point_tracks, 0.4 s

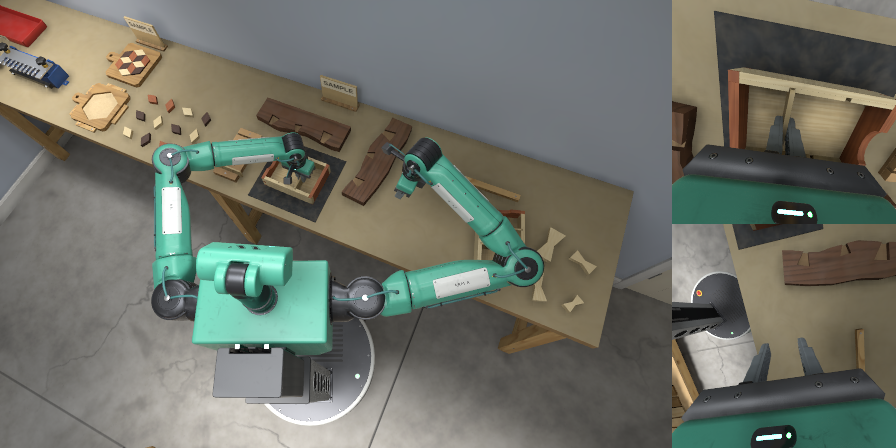R 198 -106 1224, -10 30 95, 43 -85 31, 41. L -126 -170 1522, 7 38 92, -90 -39 22, 5. Base. Camera 2204, -7 -38 -92
0: (412.4, 170.2, 1.110)
1: (397.4, 195.7, 1.215)
2: (405.1, 179.1, 1.234)
10: (296.0, 160.3, 1.412)
11: (298.0, 175.8, 1.525)
12: (304.0, 178.3, 1.520)
base: (0.000, 0.000, 0.000)

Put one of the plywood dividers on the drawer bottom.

0: (412.3, 170.2, 1.110)
1: (397.4, 195.7, 1.215)
2: (405.1, 179.1, 1.234)
10: (296.6, 162.4, 1.424)
11: (299.1, 177.9, 1.537)
12: (303.8, 179.8, 1.533)
